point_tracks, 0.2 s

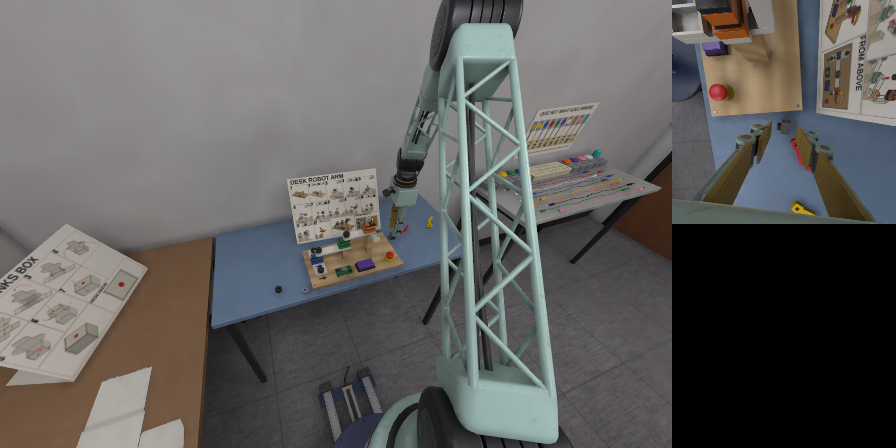R 272 16 1117, -1 76 65, -11 -65 75, 49. Base. Camera 826, 0 -75 -66
0: (398.2, 205.7, 1.038)
1: (395.8, 231.5, 1.091)
2: (391.5, 221.7, 1.142)
base: (0.000, 0.000, 0.000)

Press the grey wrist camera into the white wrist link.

0: (398.1, 206.6, 1.040)
1: (395.7, 232.2, 1.094)
2: (391.4, 222.3, 1.145)
